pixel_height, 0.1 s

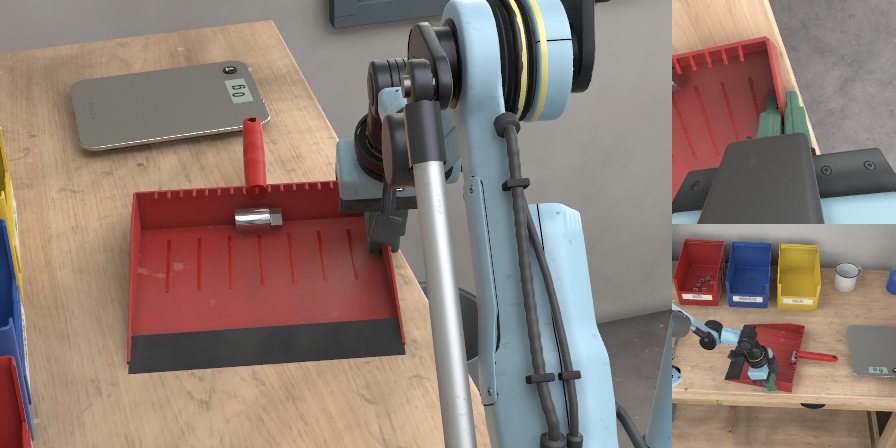R 41 636 897, -4 94 34, 100 0 10, 7. Camera 656, 0 57 82, 100 1 0

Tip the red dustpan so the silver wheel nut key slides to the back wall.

R382235019501500500519
